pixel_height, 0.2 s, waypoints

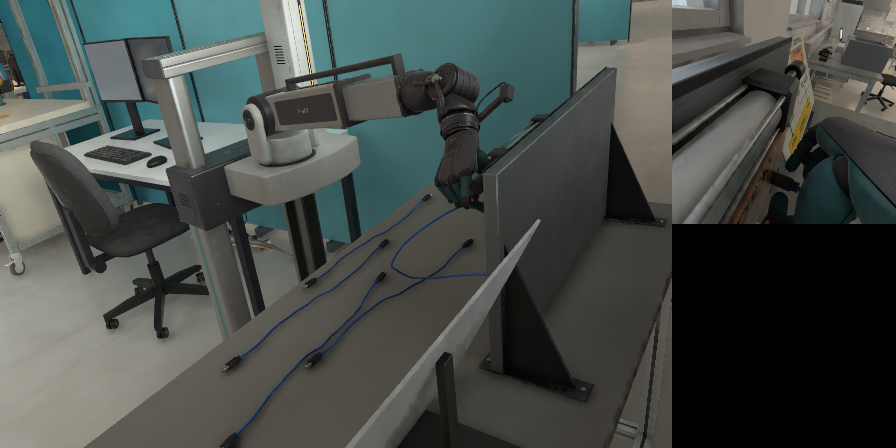R 193 379 798, 38 88 -28, -60 0 -80, 7, tips 17 28 105, 18 68 105, 7 33 77, -8 29 69, -18 30 61. Base. Camera 592, -6 42 91, 99 15 0

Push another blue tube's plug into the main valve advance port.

R490206217500500500503t500499499i500501500m499503508r500500504l500502507 B500500500
